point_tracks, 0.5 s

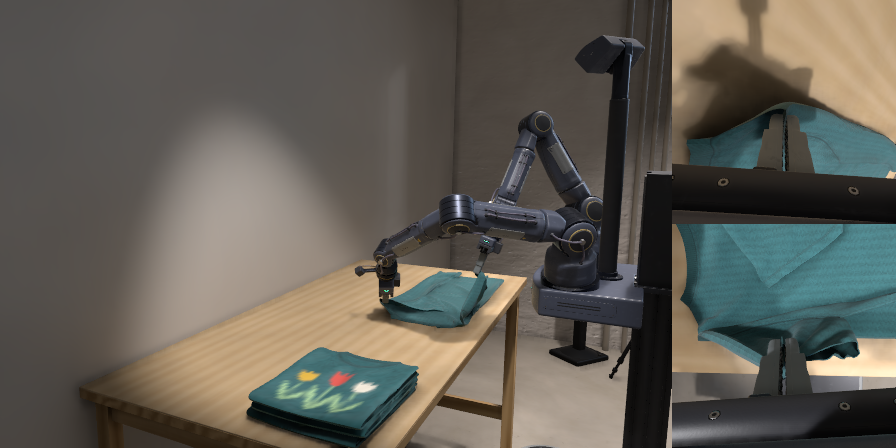R 476 155 1913, -33 93 16, 42 -1 91, 3. L 167 249 1910, 4 72 69, 6 -69 72, 2. Base. Camera 604, 0 -99 -16
0: (490.1, 236.1, 1.894)
1: (475.9, 269.3, 1.903)
2: (477.2, 268.8, 1.924)
10: (385.2, 273.6, 1.827)
11: (384.6, 294.6, 1.918)
12: (384.6, 299.8, 1.902)
base: (0.000, 0.000, 0.000)

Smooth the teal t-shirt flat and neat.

0: (490.1, 236.0, 1.894)
1: (476.0, 269.3, 1.904)
2: (477.2, 268.8, 1.922)
10: (384.0, 274.7, 1.828)
11: (383.6, 295.2, 1.920)
12: (383.6, 300.9, 1.903)
